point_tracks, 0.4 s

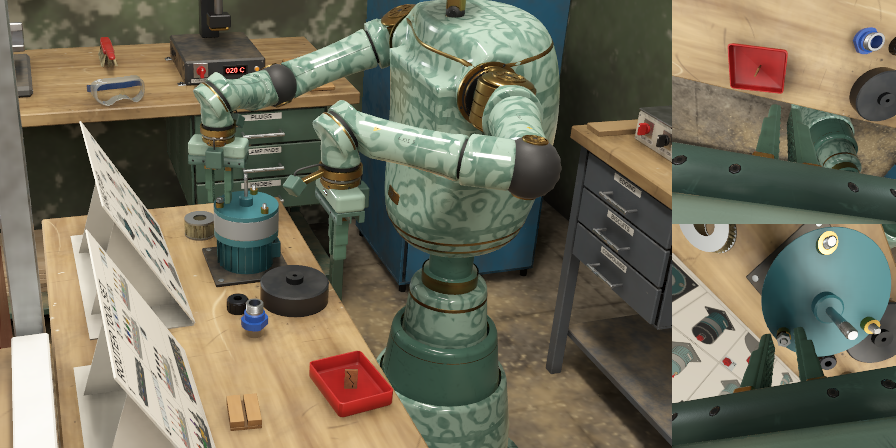R -233 -56 1922, -3 89 45, 99 8 -10, 23. L 3 42 1571, -3 89 45, -32 -43 84, 10. Base. Camera 979, 4 -89 -45
0: (217.4, 139.0, 1.868)
1: (208.3, 194.0, 1.924)
2: (229.4, 195.7, 1.920)
10: (339.2, 181.6, 1.518)
11: (333.8, 244.5, 1.584)
12: (339.6, 252.7, 1.559)
base: (0.000, 0.000, 0.000)

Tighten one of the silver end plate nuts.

0: (216.9, 138.7, 1.868)
1: (213.5, 194.2, 1.923)
2: (223.3, 195.0, 1.921)
10: (339.1, 181.6, 1.518)
11: (333.8, 244.5, 1.584)
12: (339.6, 252.7, 1.559)
